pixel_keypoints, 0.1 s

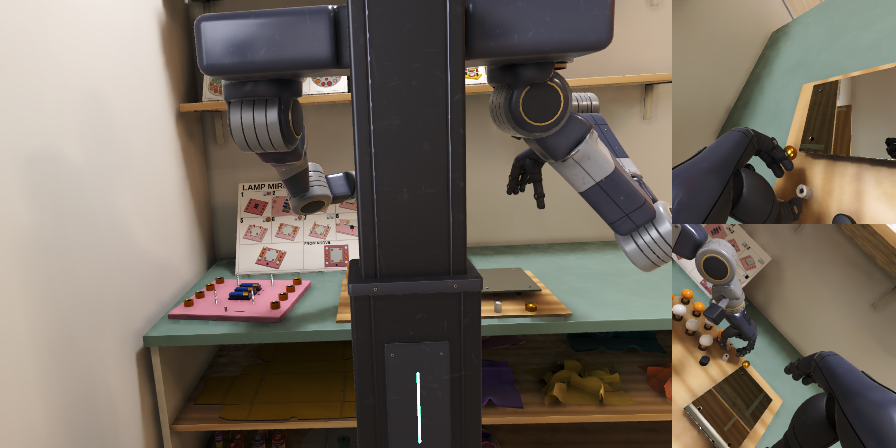R 432 -63 1189, 3 94 34, -22 -32 92, 96, tips 15 -12 123, 21 106 124, 4 106 125, -13 107 122, -28 104 102. L 297 94 1395, 6 98 20, -81 16 -57, 31, tips 15 -24 125, 24 -69 125, 7 -69 125, -10 -40 66, -21 -39 60. Base. Camera 460, -6 -98 -20

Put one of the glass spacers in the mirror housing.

R692380500702468500674448500 L609498503604566505615560502t500497500i500502500m500502500r500500500l500500500 B500500500
